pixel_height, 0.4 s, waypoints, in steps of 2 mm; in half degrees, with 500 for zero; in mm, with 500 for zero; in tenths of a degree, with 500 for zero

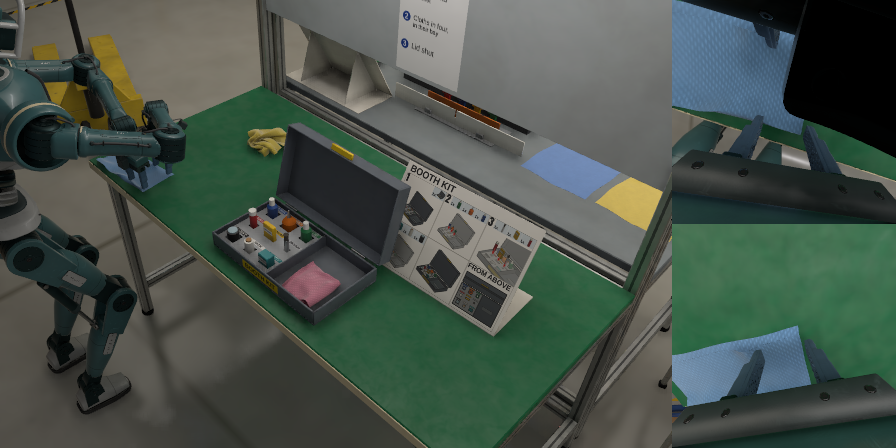R -558 1259 1760, -7 100 0, 76 5 -65, 56. L -621 1262 1683, 0 100 7, 77 5 -63, 56. Base. Camera 2094, 1 65 76, 100 -1 0

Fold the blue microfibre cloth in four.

R163171407499500500500 L139185406500500500500 B500500500
